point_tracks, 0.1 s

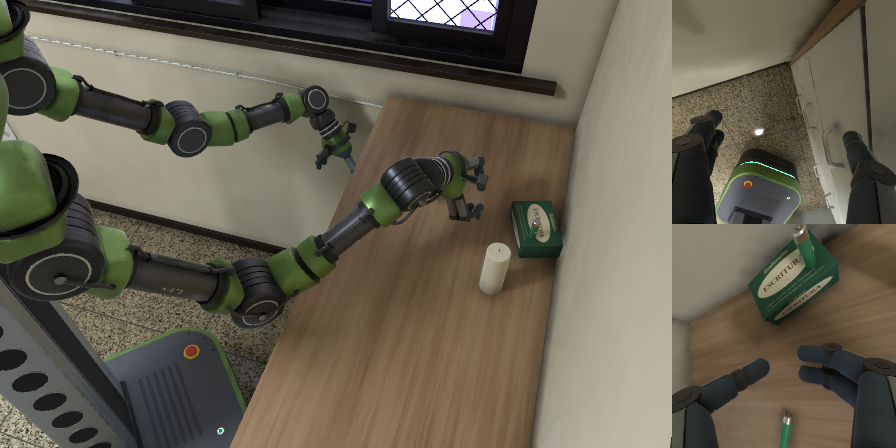R 296 -51 1239, 65 38 66, -35 92 -19, 27, tips 0 -23 130, 12 21 130, -12 21 130. L 14 -141 1688, 11 63 77, 75 45 -48, 126, tips 0 75 145, 12 -74 147, -12 -74 147. Camera 1869, -5 -64 -77
0: (448.7, 172.8, 1.160)
1: (482.7, 187.8, 1.244)
2: (475.9, 208.5, 1.235)
3: (0.000, -0.023, 0.130)
4: (0.012, 0.021, 0.130)
5: (-0.012, 0.021, 0.130)
10: (335.3, 141.0, 1.596)
11: (360.3, 183.6, 1.653)
12: (320.6, 162.0, 1.723)
13: (0.000, 0.075, 0.145)
14: (0.012, -0.074, 0.147)
15: (-0.012, -0.074, 0.147)

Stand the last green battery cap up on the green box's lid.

0: (440.3, 160.6, 1.182)
1: (463.7, 183.2, 1.278)
2: (455.0, 201.6, 1.265)
3: (0.000, -0.022, 0.129)
